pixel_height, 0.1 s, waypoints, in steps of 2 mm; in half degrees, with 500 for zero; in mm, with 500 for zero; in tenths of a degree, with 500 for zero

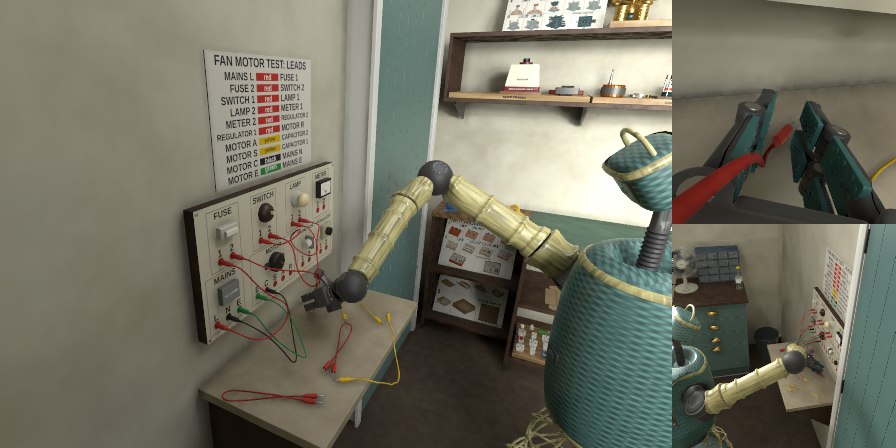R -64 666 1104, -51 58 64, 79 2 61, 26. Base. Camera 1500, 1 34 94, 100 -2 0

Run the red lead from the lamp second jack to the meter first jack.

R310302411502504502499 B500500500
